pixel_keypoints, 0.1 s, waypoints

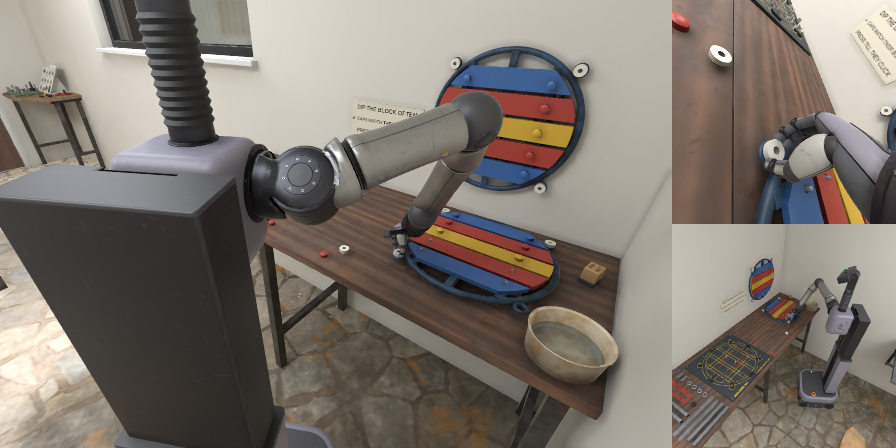R 184 78 955, 0 86 51, -10 -51 85, 23, tips 12 22 104, 20 58 105, 5 57 105, -8 36 47. Base. Camera 594, 0 -86 -51

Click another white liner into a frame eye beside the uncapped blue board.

R566485501563543507561534494t501514496i499493498m500494498r500499501 B500500500
